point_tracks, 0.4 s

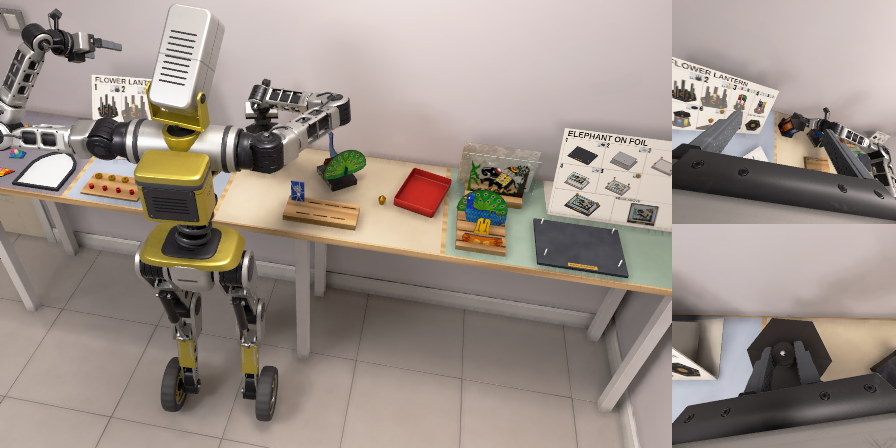R -260 -369 2110, -7 21 98, 100 -3 8, 29. L -684 -509 1739, 50 -9 86, 86 -4 -50, 110. Base. Camera 1376, 3 -73 -69
0: (260.3, 106.3, 1.993)
1: (255.2, 119.9, 2.109)
2: (269.0, 119.6, 2.112)
10: (66.4, 43.2, 1.636)
11: (117.6, 45.8, 1.707)
12: (88.2, 54.1, 1.772)
base: (0.000, 0.000, 0.000)

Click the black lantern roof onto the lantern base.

0: (260.6, 109.3, 2.004)
1: (256.8, 123.0, 2.119)
2: (267.6, 122.8, 2.123)
10: (66.4, 43.2, 1.636)
11: (117.6, 45.8, 1.706)
12: (88.2, 54.1, 1.772)
